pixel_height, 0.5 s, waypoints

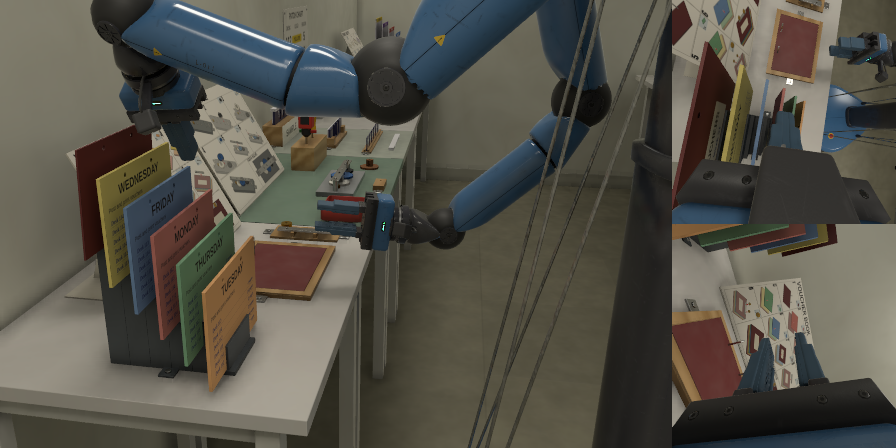R -24 398 1148, -99 -12 -4, 12 -99 3, 28. L -210 225 943, 16 84 52, 98 -7 -18, 0. Base. Camera 533, 0 34 94, 100 0 0

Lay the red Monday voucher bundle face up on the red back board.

R322215135 L182191257498501508516 B500500500
